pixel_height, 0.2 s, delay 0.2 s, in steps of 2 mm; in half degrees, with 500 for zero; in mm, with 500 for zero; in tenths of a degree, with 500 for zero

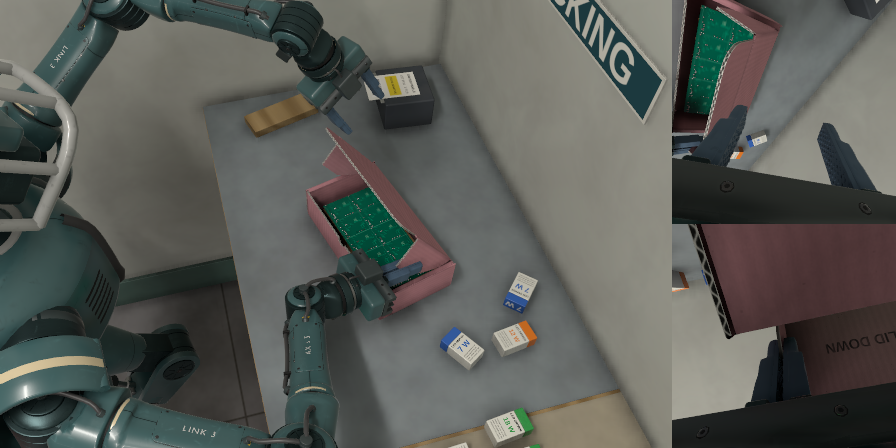R 124 957 637, 87 14 48, -48 1 87, 2. L 35 774 830, 46 88 14, 68 -44 59, 70. Base. Camera 1821, -1 80 61, 100 1 0

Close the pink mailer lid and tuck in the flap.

R411265431499500501498 L376139512518514510500 B500500500
